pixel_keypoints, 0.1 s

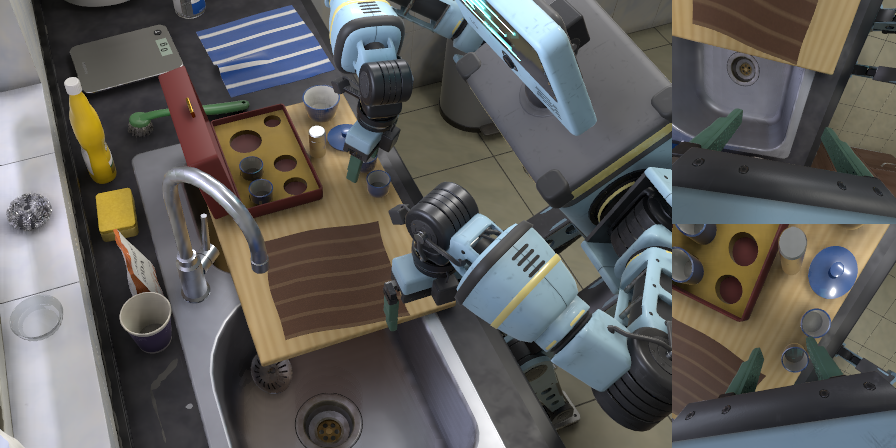R 48 -110 1456, -15 55 82, 51 -67 54, 60. L 137 124 1175, 2 63 77, 94 -27 20, 110. Base. Camera 1141, -1 -63 -77

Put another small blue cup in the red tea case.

R552344498527431498549389498 L599552500 B500500500
